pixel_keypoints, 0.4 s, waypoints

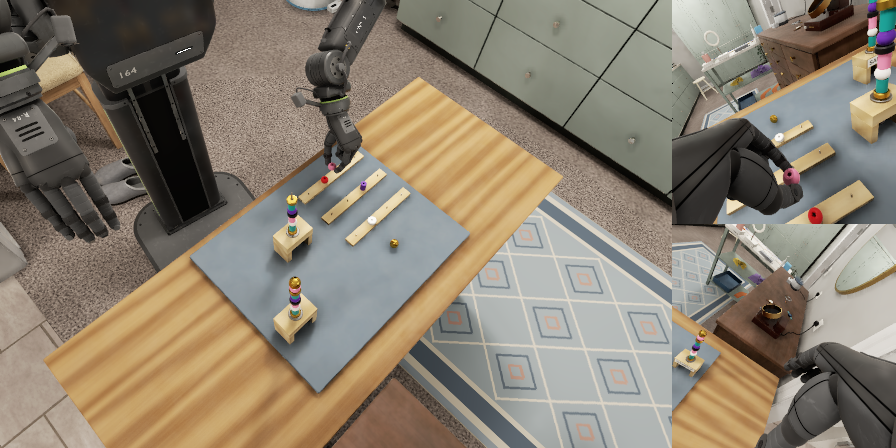R -278 -34 509, -7 49 87, 61 71 -36, 81, tips 13 -10 103, 18 89 104, 3 90 105, -11 90 102, -24 88 86. L -5 -128 986, -28 65 70, -72 -63 30, 6, tips 12 -25 104, 13 -52 105, 6 -36 56, -8 -35 50, -18 -34 45. Base. Camera 892, 7 -49 -87

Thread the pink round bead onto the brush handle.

R202345500 L500344377479414387487424388t501492498i501508498m500499499r500500499l500499499 B500500500
